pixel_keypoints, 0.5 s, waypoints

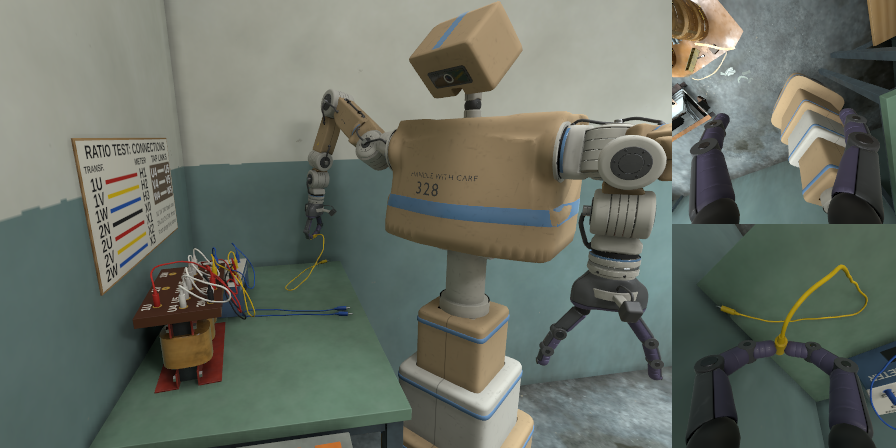R -93 56 1428, -11 95 31, -46 22 -86, 7, tips 0 -16 130, 0 7 131. L 400 213 563, 3 97 24, -96 -4 28, 126, tips 0 75 146, 0 -74 147. Base. Camera 531, -3 -97 -23

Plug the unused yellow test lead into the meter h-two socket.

R473468486471513477470514483t500509494i500486492 L770598499705696500815717499 B500500501
